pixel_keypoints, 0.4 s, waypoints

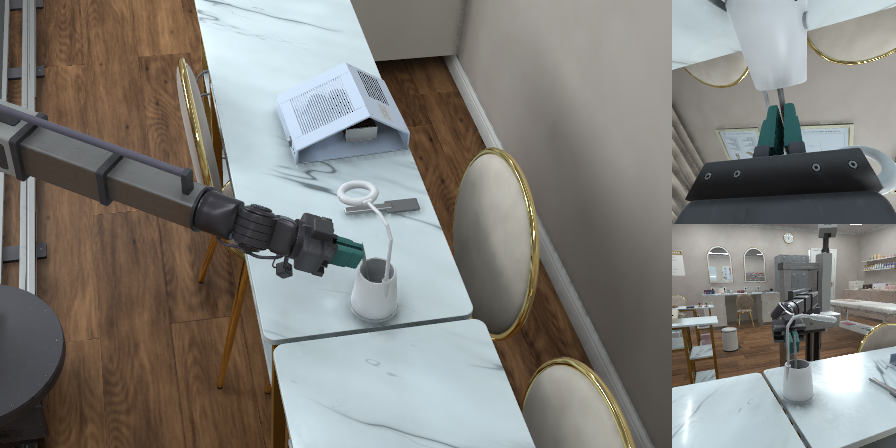R 31 55 1808, 92 26 28, -2 -70 72, 6. Camera 1429, 5 -72 -69

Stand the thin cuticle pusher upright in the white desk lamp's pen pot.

R454520501517556504516543502
